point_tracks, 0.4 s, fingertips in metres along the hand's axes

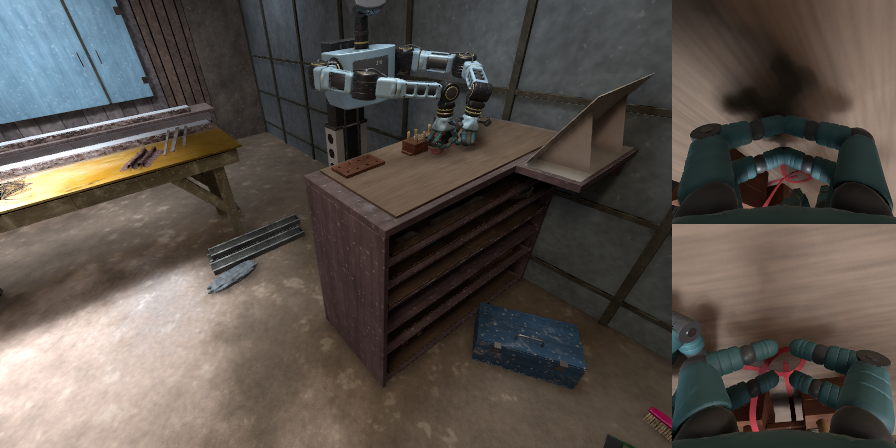R 427 -302 1240, 9 83 55, -89 31 -33, 9, tips 19 -13 109, 19 12 109, -19 13 109, -19 -13 109. L 518 -320 1283, -13 82 56, 5 57 -82, 0, tips 19 4 107, 19 -5 107, -19 -5 108, -19 5 108. Base. Camera 1403, -8 -82 -57
0: (443.5, 118.3, 1.174)
1: (443.1, 147.7, 1.245)
2: (437.6, 149.3, 1.236)
3 thumb: (0.019, -0.013, 0.109)
4 index: (0.019, 0.012, 0.109)
5 middle: (-0.019, 0.013, 0.109)
6 ring: (-0.019, -0.013, 0.109)
10: (469.4, 117.7, 1.217)
11: (459.5, 147.5, 1.275)
12: (457.7, 145.8, 1.292)
13 thumb: (0.019, 0.004, 0.107)
14 index: (0.019, -0.005, 0.107)
15 middle: (-0.019, -0.005, 0.108)
16 ring: (-0.019, 0.005, 0.108)
base: (0.000, 0.000, 0.000)

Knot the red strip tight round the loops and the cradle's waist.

0: (442.1, 124.2, 1.192)
1: (441.4, 152.5, 1.265)
2: (435.9, 154.3, 1.255)
4 index: (0.019, 0.013, 0.109)
10: (469.6, 117.9, 1.217)
11: (459.8, 147.6, 1.276)
12: (457.9, 145.9, 1.293)
13 thumb: (0.019, -0.007, 0.097)
14 index: (0.019, 0.013, 0.091)
15 middle: (-0.019, 0.012, 0.091)
16 ring: (-0.019, -0.012, 0.091)
